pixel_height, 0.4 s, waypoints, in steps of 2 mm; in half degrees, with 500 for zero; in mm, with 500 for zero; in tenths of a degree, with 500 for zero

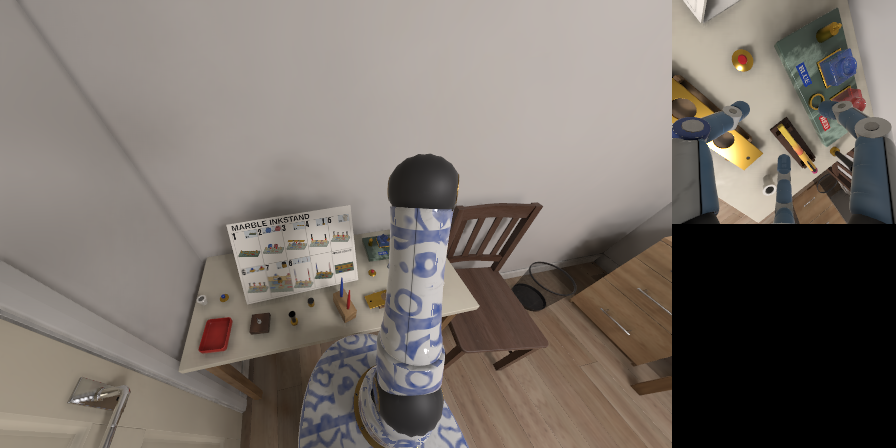R 238 679 508, -6 94 33, 75 -18 64, 87, tips 0 -52 147, 45 26 147, -44 26 147. Base. Camera 1599, 0 70 71, 100 0 0

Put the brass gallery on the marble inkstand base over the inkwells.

R397271452480417476501t500500500i500500500m500500500 B500500500
